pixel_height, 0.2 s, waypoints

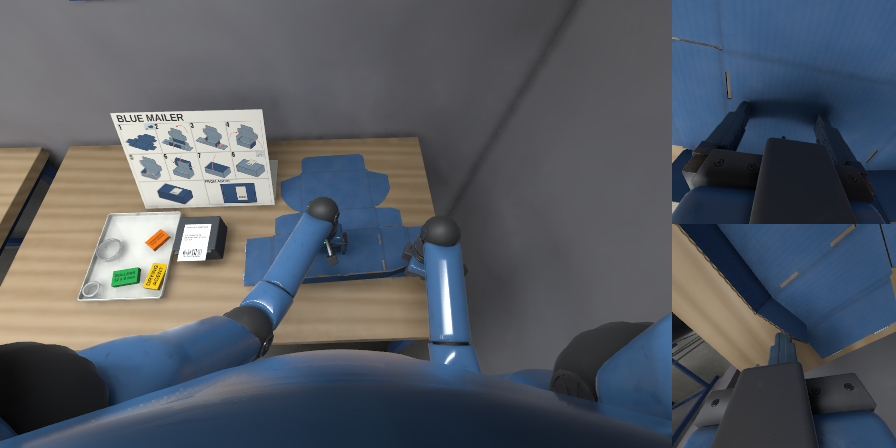R 204 806 300, -7 100 -1, 37 3 93, 0. L -31 862 387, 0 100 1, 100 0 7, 94. Base. Head -2 61. Camera 877, 0 87 48, 100 0 0

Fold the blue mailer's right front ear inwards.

R401259069499516500500 L324252001499501500501 B500500500 E500500
